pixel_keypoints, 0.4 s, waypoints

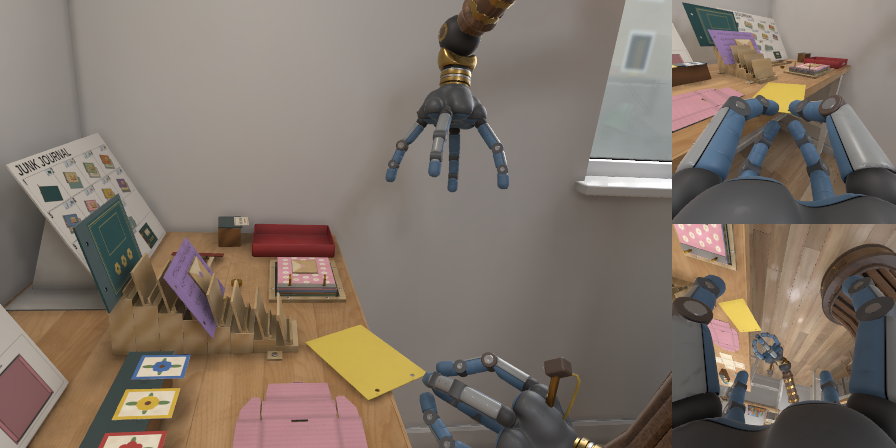R 215 -92 916, -11 99 -2, 92 9 -38, 195, tips 0 -109 179, 109 0 179, 0 109 179, -109 0 179. L 149 234 666, -73 -25 64, 53 -80 28, 27, tips 0 24 179, 23 0 179, 0 -23 179, -24 0 179. Base. Camera 434, 6 -95 -30

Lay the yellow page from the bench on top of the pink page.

R613340500557425498663434501t500500500i500500500m500500500r500500500 L683813503608726502594766503t500500500i500500500m500500500r500500500 B500500500
